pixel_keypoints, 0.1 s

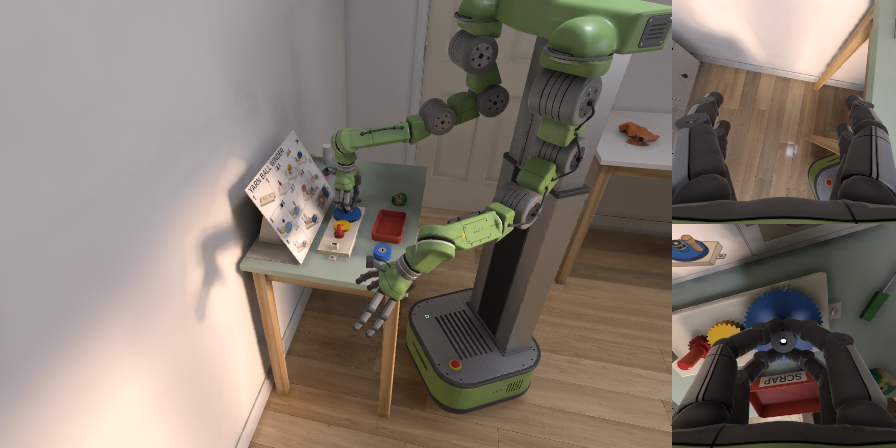R 40 -63 1489, 4 80 60, 44 -55 71, 0, tips 19 -7 144, 18 6 144, -18 7 144, -18 -8 145. L 71 199 1029, -57 63 53, 8 -60 80, 126, tips 18 74 147, 18 -74 147, -18 -74 147, -18 74 147. Base. Camera 902, -3 -80 -60

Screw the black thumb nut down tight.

R509427497508475493512466502t500489502i500513502m500512502r500489501 L559578500528587500527654500t500500500i500500500m500500500r500500500 B500500500
